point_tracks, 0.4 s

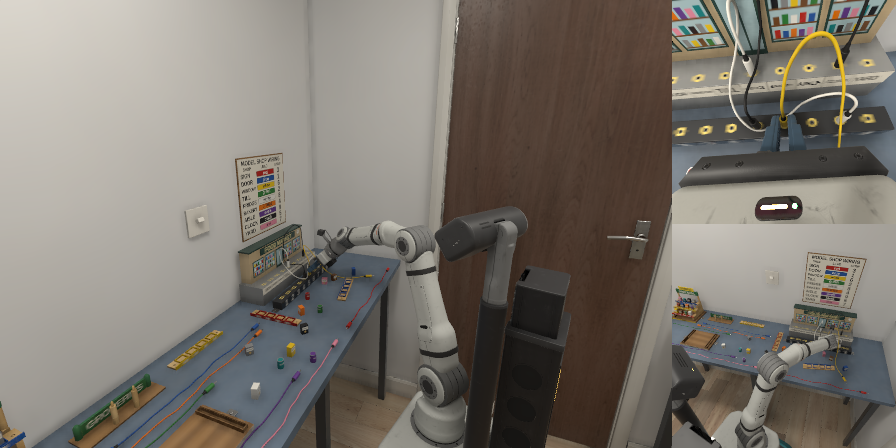R -103 187 1420, -66 60 45, 38 -25 89, 11. Base. Camera 622, -1 -96 -27
0: (329.1, 251.6, 1.365)
1: (308.7, 269.0, 1.406)
2: (312.0, 266.3, 1.433)
base: (0.000, 0.000, 0.000)

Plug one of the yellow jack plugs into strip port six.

0: (328.7, 254.2, 1.370)
1: (309.3, 271.4, 1.415)
2: (311.5, 269.6, 1.433)
